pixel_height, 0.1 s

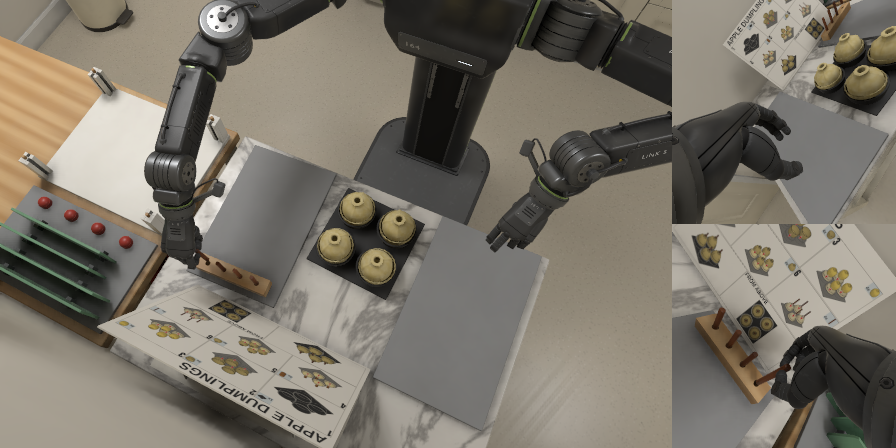R -330 910 304, 0 100 0, -10 0 -100, 0, tips 15 29 90, 16 46 92, 5 37 58, -8 34 52, -18 33 47. L 274 855 317, 0 100 0, 71 0 70, 39, tips 12 -13 105, 20 -65 106, 5 -65 106, -8 -34 56, -18 -33 50. Base. Camera 1017, -5 93 37, 100 5 0

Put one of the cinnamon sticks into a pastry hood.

R210243146500500500499t501504499i500497498m500500498r500500498l500500498 L502232162500500500499t500500500l501500499 B500500500
